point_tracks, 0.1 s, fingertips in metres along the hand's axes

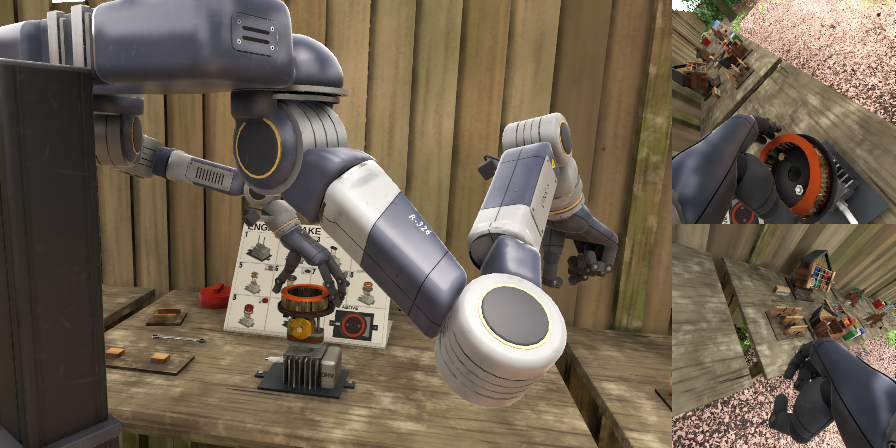R 333 94 765, -3 98 18, 86 -6 51, 11, tips 17 29 107, 18 66 108, 6 44 74, -10 40 66, -21 39 59. L -56 147 1077, -4 98 20, -94 -10 34, 96, tips 15 25 116, 20 -111 122, 4 -109 124, -13 -108 120, -28 -113 96. Base. Camera 533, 3 -98 -18
0: (574.6, 206.0, 0.744)
1: (558.1, 289.3, 0.758)
2: (571.7, 286.5, 0.773)
3 thumb: (0.017, 0.029, 0.107)
4 index: (0.018, 0.066, 0.108)
5 middle: (0.006, 0.044, 0.074)
6 ring: (-0.010, 0.040, 0.066)
7 little: (-0.021, 0.039, 0.059)
10: (309.1, 238.0, 1.053)
11: (282.0, 291.1, 1.097)
12: (334.2, 299.5, 1.058)
13 thumb: (0.015, 0.025, 0.116)
14 index: (0.020, -0.111, 0.122)
15 middle: (0.004, -0.109, 0.124)
16 ring: (-0.013, -0.108, 0.120)
17 little: (-0.028, -0.113, 0.096)
base: (0.000, 0.000, 0.000)

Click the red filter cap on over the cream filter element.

0: (574.5, 206.0, 0.744)
1: (558.1, 289.3, 0.757)
2: (571.7, 286.5, 0.773)
3 thumb: (0.017, 0.028, 0.107)
4 index: (0.018, 0.065, 0.108)
10: (309.1, 237.9, 1.053)
11: (282.0, 291.1, 1.097)
12: (334.2, 299.5, 1.058)
13 thumb: (0.015, 0.031, 0.112)
14 index: (0.021, -0.123, 0.113)
15 middle: (0.004, -0.123, 0.115)
16 ring: (-0.013, -0.119, 0.114)
17 little: (-0.029, -0.120, 0.090)
